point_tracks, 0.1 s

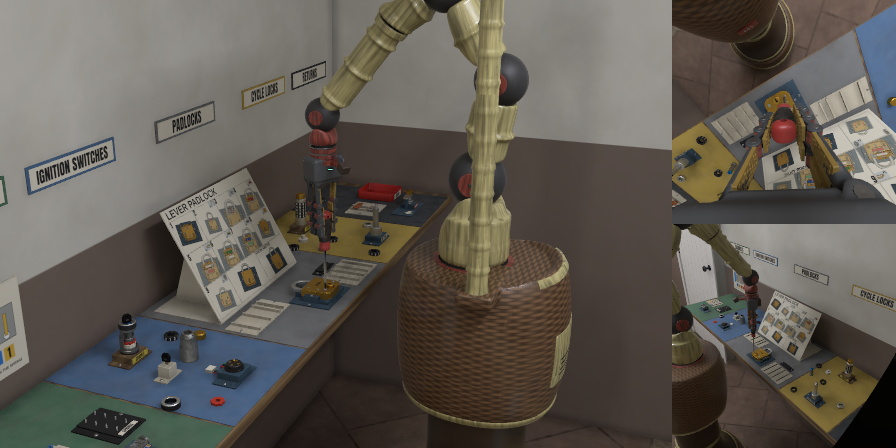R -28 5 2034, 1 94 34, -76 23 -60, 31. Base. Camera 892, 0 -94 -34
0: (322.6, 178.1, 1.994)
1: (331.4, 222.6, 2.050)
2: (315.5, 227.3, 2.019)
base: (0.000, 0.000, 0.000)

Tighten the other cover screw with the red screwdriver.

0: (322.0, 178.0, 1.995)
1: (326.3, 222.3, 2.053)
2: (319.5, 227.6, 2.016)
